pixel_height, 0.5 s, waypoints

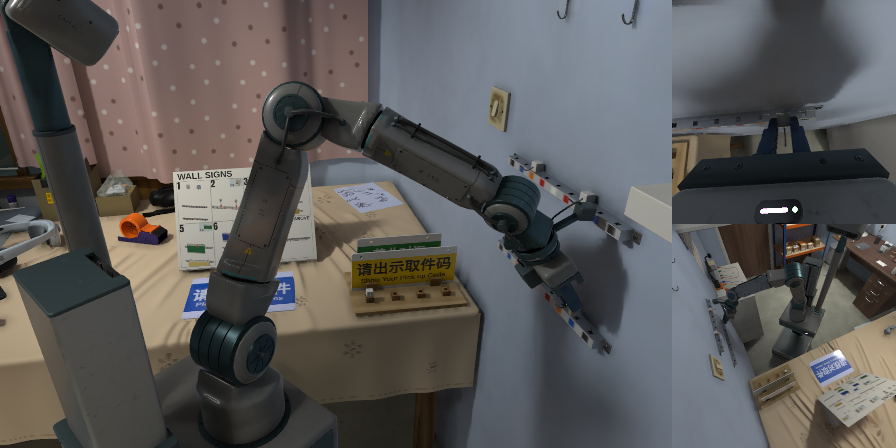R 380 478 680, 57 82 7, 12 0 -99, 17. Base. Camera 763, -1 43 90, 100 3 0

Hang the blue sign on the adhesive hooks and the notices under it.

R571299282500500500483 B500500500
